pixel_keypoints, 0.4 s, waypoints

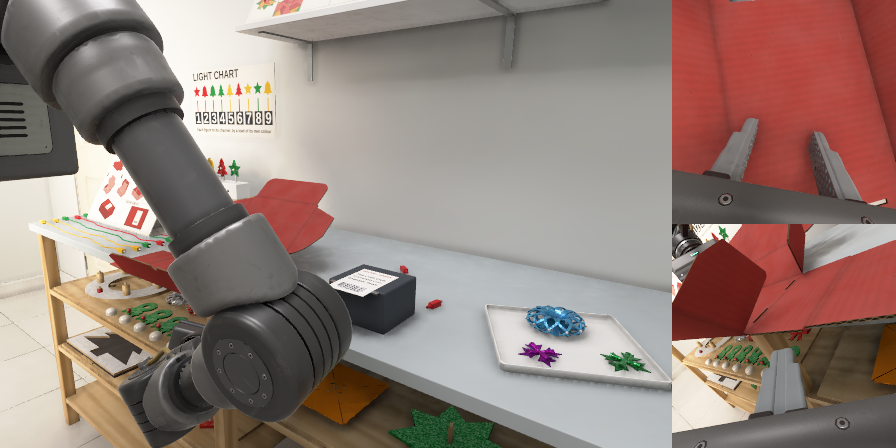R -207 189 809, -2 -6 100, 96 26 3, 0. L -302 99 1035, 25 94 -23, -87 11 -49, 50. Base. Camera 1149, 1 -97 -22

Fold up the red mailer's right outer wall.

R385649516394622514407627514 L362494501357568503384562500 B500500500
